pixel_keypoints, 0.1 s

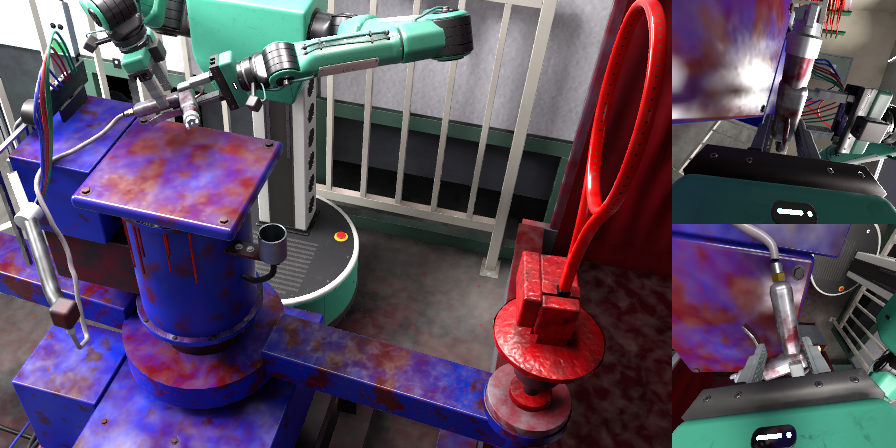R -355 -270 1571, 32 67 67, -2 -70 72, 53. L -309 -270 1590, -95 28 15, -31 -68 -66, 32. Camera 2120, 2 -73 -68

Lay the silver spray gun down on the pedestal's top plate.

R300228505326314506331286503 L406279500351299506355310492
